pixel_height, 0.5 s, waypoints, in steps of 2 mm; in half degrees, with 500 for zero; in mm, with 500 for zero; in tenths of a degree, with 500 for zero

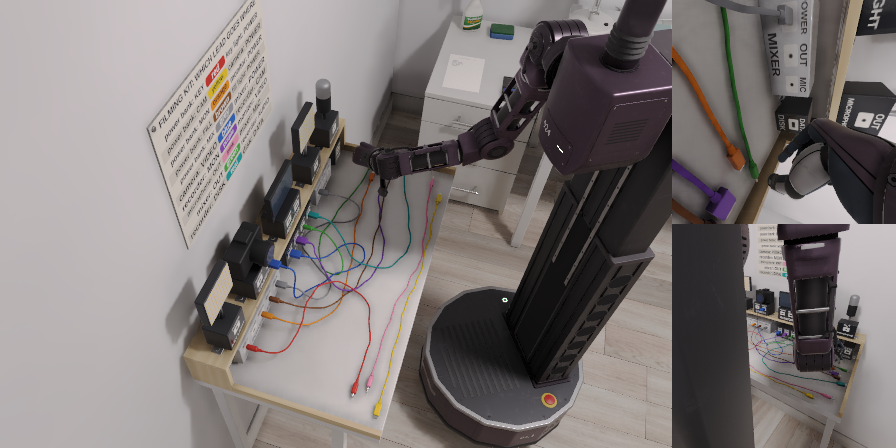R 92 1218 1205, 28 68 67, -92 0 39, 9, tips 12 24 104, 13 54 106, 6 37 62, -8 34 55, -18 33 50. Base. Camera 2048, 0 78 62, 100 0 0

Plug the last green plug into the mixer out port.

R369159407500499500501t500500500i500500500m500499499l500501500 B500500500
